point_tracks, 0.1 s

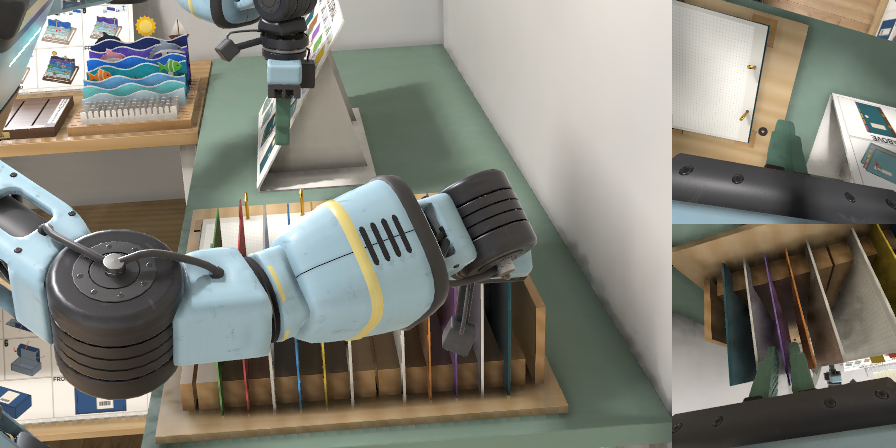R 119 54 1129, -1 26 96, -100 6 -3, 14. L -79 -129 1651, -4 93 37, -6 -38 92, 0. Base. Camera 628, -5 -92 -38
0: (468.5, 248.0, 1.013)
1: (470.3, 275.9, 1.129)
2: (436.4, 278.1, 1.128)
10: (283.1, 55.3, 1.606)
11: (281.4, 133.2, 1.661)
12: (281.6, 137.3, 1.642)
base: (0.000, 0.000, 0.000)

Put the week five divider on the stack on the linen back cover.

0: (468.2, 248.7, 1.012)
1: (463.7, 276.7, 1.128)
2: (443.6, 278.1, 1.127)
10: (282.8, 55.2, 1.606)
11: (281.2, 133.1, 1.660)
12: (281.5, 137.3, 1.642)
